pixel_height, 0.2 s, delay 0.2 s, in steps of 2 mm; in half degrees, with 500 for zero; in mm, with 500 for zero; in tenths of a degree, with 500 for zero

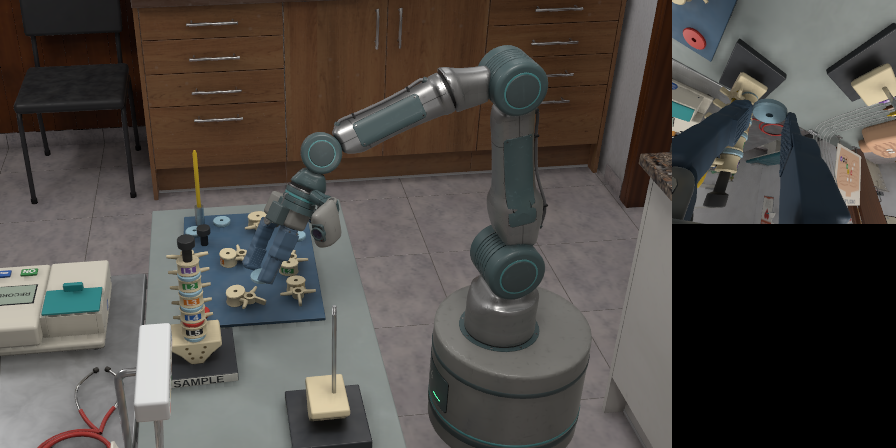R -125 987 1408, -41 82 -40, 59 -10 -80, 40. Base. Camera 2044, 0 53 85, 100 0 0

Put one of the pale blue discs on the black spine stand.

R291276552499481499492 B500500500
